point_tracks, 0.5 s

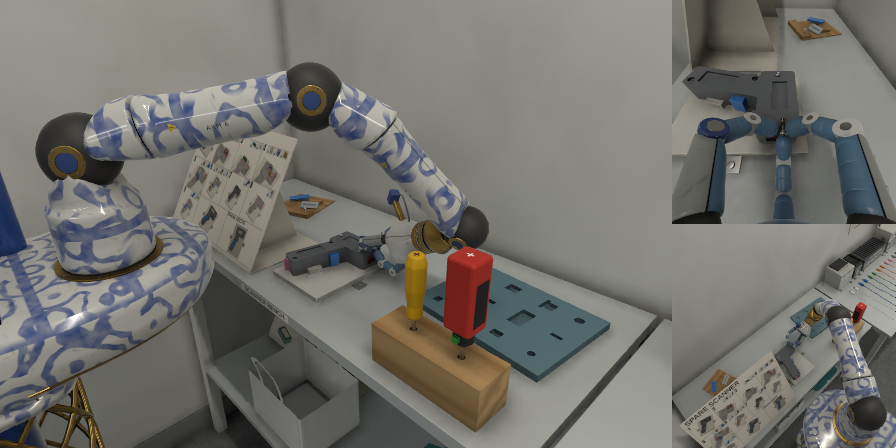R 79 53 973, -53 18 83, 84 20 50, 10, tips 0 -16 133, 11 4 134, -10 5 133. Base. Camera 1303, -5 -91 -42
0: (411.1, 239.6, 0.874)
1: (367.0, 247.1, 0.966)
2: (378.6, 249.6, 0.981)
3: (0.000, -0.016, 0.133)
4: (0.011, 0.004, 0.134)
5: (-0.010, 0.005, 0.133)
base: (0.000, 0.000, 0.000)

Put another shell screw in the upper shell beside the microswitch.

0: (410.9, 239.8, 0.875)
1: (368.7, 247.7, 0.969)
2: (376.5, 249.4, 0.979)
3: (0.000, -0.011, 0.130)
4: (0.003, 0.002, 0.129)
5: (-0.003, 0.002, 0.129)
